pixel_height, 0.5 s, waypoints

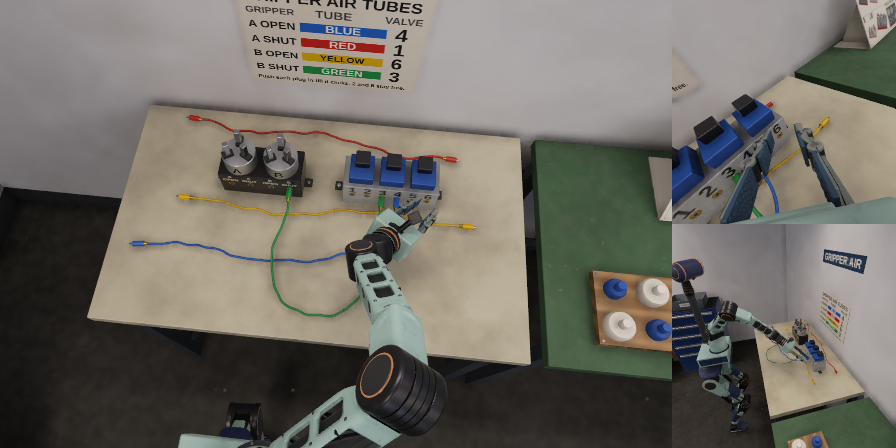R 216 1069 480, 55 54 63, 75 0 -66, 38. Base. Camera 1186, 1 92 38, 100 -1 0

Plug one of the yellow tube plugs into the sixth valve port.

R445211114494557510503
